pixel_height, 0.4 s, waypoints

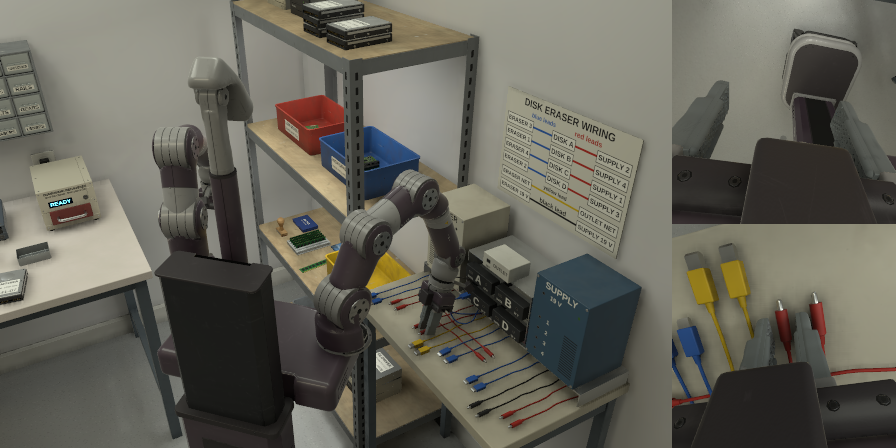R 210 1122 1320, -25 95 -18, -44 6 90, 22. L -358 897 1505, 0 100 0, 95 0 -31, 94. Base. Camera 1138, -2 51 86, 100 4 0

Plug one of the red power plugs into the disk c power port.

R426327016500500500478 L219227241500500500500 B500500500
